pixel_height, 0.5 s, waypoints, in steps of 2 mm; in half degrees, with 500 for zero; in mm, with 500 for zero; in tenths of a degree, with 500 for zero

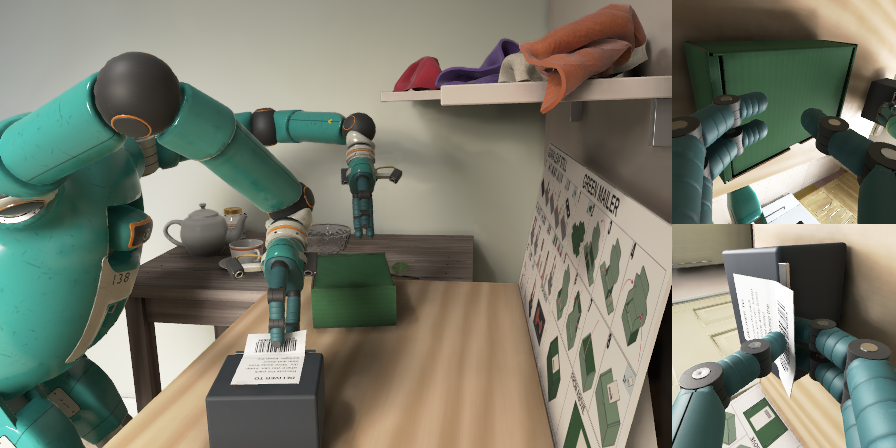R -84 293 699, -3 60 -80, 3 80 60, 0, tips 0 -6 145, 12 8 146, -12 8 146. L 47 247 1134, 0 77 -64, 1 -64 -77, 24, tips 0 21 146, 12 -20 147, -12 -20 147. Base. Camera 1192, -1 21 98, 100 4 0

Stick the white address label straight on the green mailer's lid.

R270294484556499497500t500508496i500492497m500495498 L364225472500500500499t500500500i500500500m500500500 B500500500
